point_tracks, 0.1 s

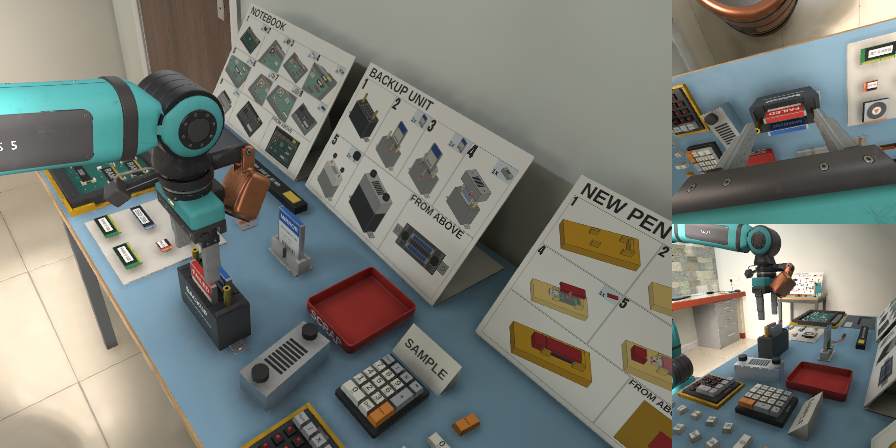R -201 46 723, -8 77 63, -63 -53 57, 81. Camera 651, 8 -77 -63
0: (186.9, 187.1, 0.648)
1: (212.7, 275.6, 0.694)
2: (180.2, 236.2, 0.752)

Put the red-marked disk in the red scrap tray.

0: (187.2, 189.3, 0.650)
1: (212.9, 277.3, 0.696)
2: (180.5, 237.9, 0.754)
